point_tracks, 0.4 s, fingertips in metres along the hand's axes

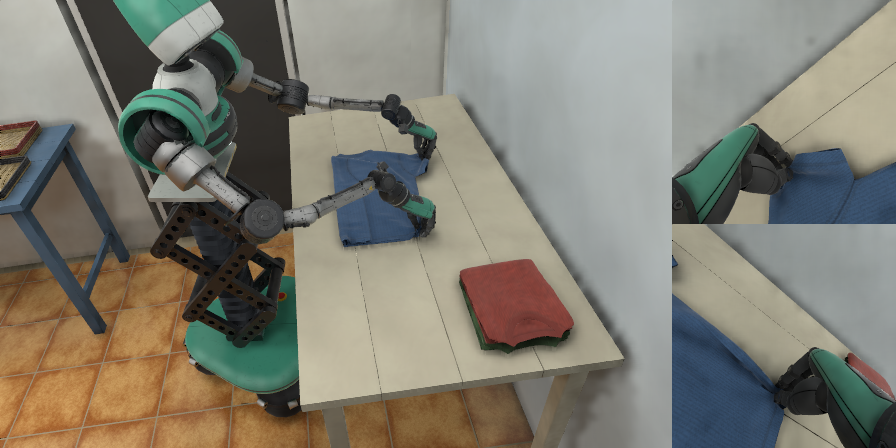R 240 11 1386, 11 75 65, 99 -15 0, 0, tips 15 41 125, 20 54 126, 5 51 126, -13 47 122, -28 49 110. L 301 -226 1637, 12 75 65, -99 15 1, 0, tips 14 -41 124, 21 -52 126, 2 -47 125, -13 -47 121, -27 -49 109. Base. Camera 1751, -11 -76 -65
0: (419.2, 193.4, 1.309)
1: (415.7, 227.2, 1.386)
2: (422.6, 226.2, 1.386)
3 thumb: (0.015, 0.041, 0.125)
4 index: (0.020, 0.054, 0.126)
5 middle: (0.005, 0.051, 0.126)
6 ring: (-0.013, 0.047, 0.122)
7 little: (-0.028, 0.049, 0.110)
10: (424.2, 124.5, 1.559)
11: (421.3, 156.4, 1.637)
12: (427.1, 155.5, 1.637)
13 thumb: (0.014, -0.041, 0.124)
14 index: (0.021, -0.052, 0.126)
15 middle: (0.002, -0.047, 0.125)
16 ring: (-0.013, -0.047, 0.121)
17 little: (-0.027, -0.049, 0.109)
base: (0.000, 0.000, 0.000)

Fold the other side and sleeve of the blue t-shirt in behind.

0: (418.2, 188.9, 1.298)
1: (414.7, 223.3, 1.376)
2: (421.7, 222.2, 1.376)
3 thumb: (0.019, 0.075, 0.108)
4 index: (0.020, 0.034, 0.117)
5 middle: (0.005, 0.040, 0.120)
6 ring: (-0.013, 0.048, 0.122)
7 little: (-0.028, 0.049, 0.109)
10: (420.8, 113.5, 1.535)
11: (417.7, 146.4, 1.613)
12: (423.6, 145.6, 1.613)
13 thumb: (0.019, -0.072, 0.108)
14 index: (0.019, -0.033, 0.118)
15 middle: (0.005, -0.038, 0.121)
16 ring: (-0.013, -0.048, 0.122)
